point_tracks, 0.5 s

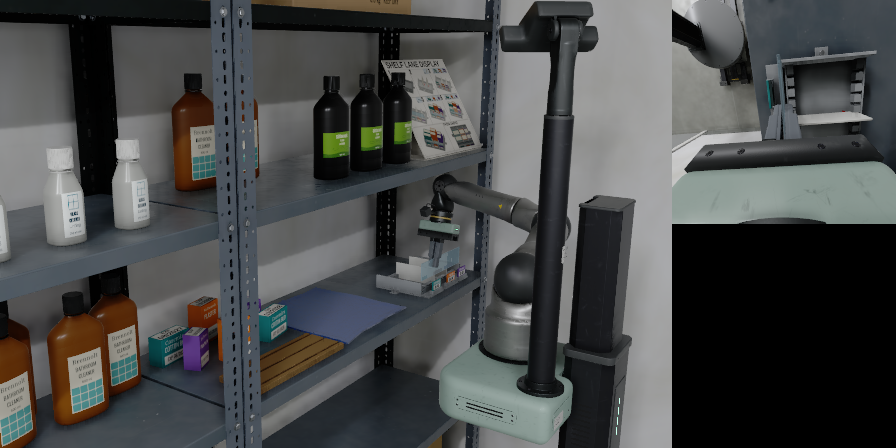R 285 114 2169, -15 99 2, -82 -14 56, 3. Base. Camera 1554, 0 -97 -23
0: (439.1, 221.4, 2.167)
1: (436.2, 262.6, 2.162)
2: (429.1, 261.3, 2.175)
base: (0.000, 0.000, 0.000)

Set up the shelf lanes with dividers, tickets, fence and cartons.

0: (437.4, 222.3, 2.165)
1: (435.1, 263.6, 2.166)
2: (429.0, 262.5, 2.177)
